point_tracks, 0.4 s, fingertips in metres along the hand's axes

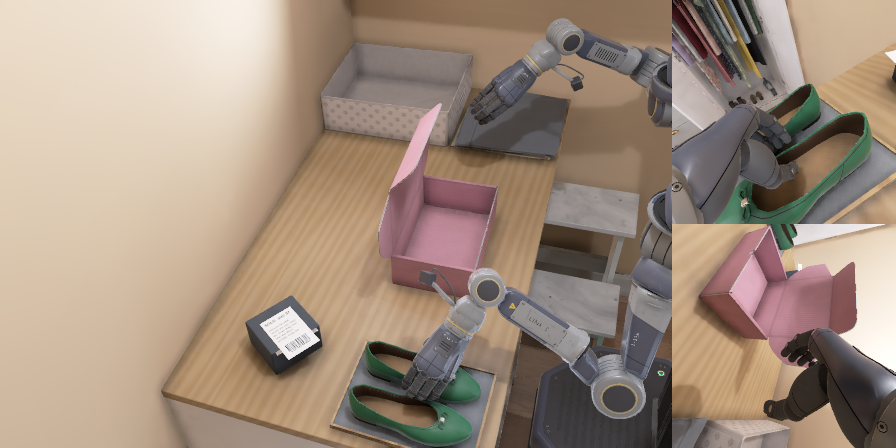R 373 -277 1679, -46 34 82, -56 61 -56, 67, tips 15 6 124, 21 88 126, 4 88 125, -13 89 122, -27 88 110. L 152 304 1352, -28 66 70, 52 -51 69, 28, tips 15 -25 125, 21 -68 126, 4 -68 125, -12 -67 121, -28 -71 110. Base. Camera 2009, -9 -72 -69
0: (522.0, 84.6, 1.581)
1: (495.9, 100.1, 1.704)
2: (480.5, 118.7, 1.655)
3 thumb: (0.015, 0.006, 0.124)
4 index: (0.021, 0.088, 0.126)
5 middle: (0.004, 0.088, 0.125)
6 ring: (-0.013, 0.089, 0.122)
7 little: (-0.027, 0.088, 0.110)
10: (435.7, 345.0, 1.269)
11: (418.0, 369.9, 1.369)
12: (407.1, 386.2, 1.336)
13 thumb: (0.015, -0.025, 0.125)
14 index: (0.021, -0.068, 0.126)
15 middle: (0.004, -0.068, 0.125)
16 ring: (-0.012, -0.067, 0.121)
17 little: (-0.028, -0.071, 0.110)
base: (0.000, 0.000, 0.000)

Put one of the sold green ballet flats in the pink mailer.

0: (521.2, 84.9, 1.581)
1: (495.3, 100.3, 1.704)
2: (479.7, 119.0, 1.655)
7 little: (-0.028, 0.091, 0.109)
10: (435.1, 348.1, 1.272)
11: (416.5, 374.4, 1.369)
12: (408.4, 386.8, 1.344)
13 thumb: (0.015, -0.032, 0.125)
14 index: (0.021, -0.062, 0.126)
15 middle: (0.004, -0.064, 0.126)
16 ring: (-0.012, -0.063, 0.122)
17 little: (-0.028, -0.065, 0.110)
